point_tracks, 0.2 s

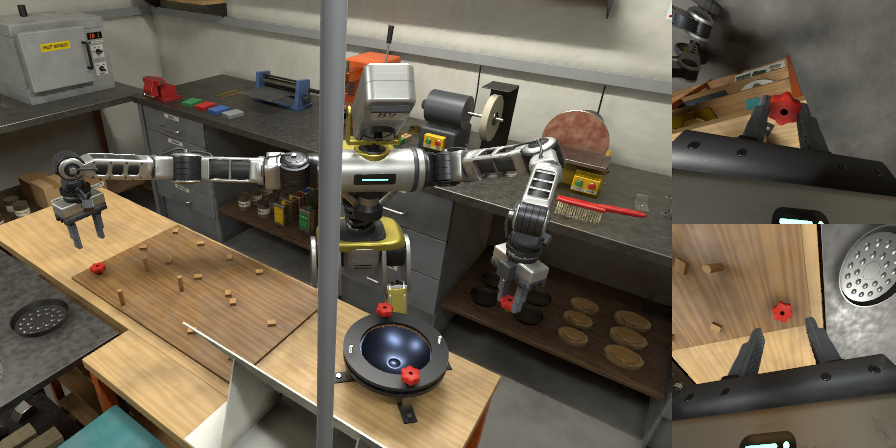R -647 38 1267, -2 86 51, -57 41 -71, 52. L 383 170 1064, -2 86 51, 43 46 -77, 33. Base. Camera 823, 3 -86 -51
0: (76.9, 197.0, 1.206)
1: (101.0, 231.8, 1.292)
2: (75.4, 243.6, 1.241)
10: (520.3, 255.2, 1.003)
11: (517.3, 307.5, 1.044)
12: (500.3, 293.4, 1.084)
base: (0.000, 0.000, 0.000)

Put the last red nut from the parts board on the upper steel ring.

0: (77.0, 196.9, 1.206)
1: (101.0, 231.7, 1.293)
2: (75.5, 243.5, 1.242)
10: (520.1, 255.1, 1.003)
11: (515.5, 306.0, 1.047)
12: (501.7, 294.6, 1.080)
base: (0.000, 0.000, 0.035)
